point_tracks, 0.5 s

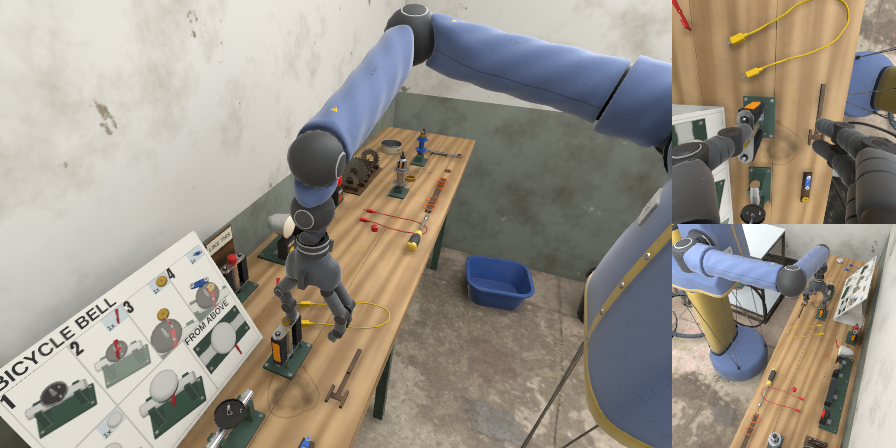R -46 198 816, -2 84 54, 91 24 -34, 81, tips 0 -53 176, 15 50 178, -15 50 178. Base. Camera 736, 2 -84 -54
0: (312.3, 273.5, 0.752)
1: (291.6, 310.7, 0.833)
2: (335.0, 326.5, 0.799)
3: (0.000, -0.053, 0.176)
4: (0.015, 0.050, 0.178)
5: (-0.015, 0.050, 0.178)
base: (0.000, 0.000, 0.000)

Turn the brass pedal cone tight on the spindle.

0: (310.4, 281.8, 0.733)
1: (290.5, 319.9, 0.813)
2: (333.1, 335.2, 0.781)
3: (0.000, -0.050, 0.177)
